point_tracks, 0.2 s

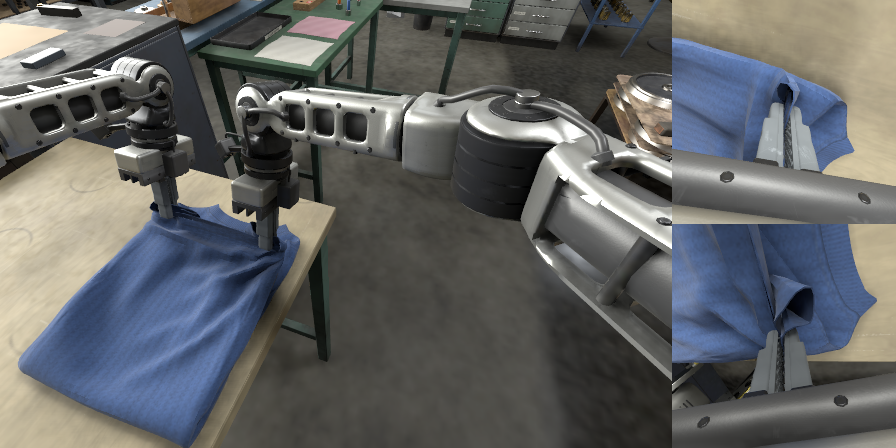R -111 26 517, -11 84 53, 34 -47 82, 4. L -296 -26 563, -10 84 53, 33 -47 82, 4. Base. Head 0 49. Camera 1256, 0 -66 -75
0: (266.5, 170.7, 0.453)
1: (263.2, 242.9, 0.507)
2: (270.7, 235.4, 0.527)
10: (154.7, 142.5, 0.500)
11: (173.1, 205.7, 0.573)
12: (162.8, 211.5, 0.553)
base: (0.000, 0.000, 0.000)
head: (0.000, 0.850)

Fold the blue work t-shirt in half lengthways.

0: (273.9, 170.8, 0.466)
1: (268.7, 242.2, 0.516)
2: (274.7, 236.4, 0.533)
10: (163.0, 142.2, 0.511)
11: (176.9, 206.2, 0.578)
12: (168.5, 210.6, 0.561)
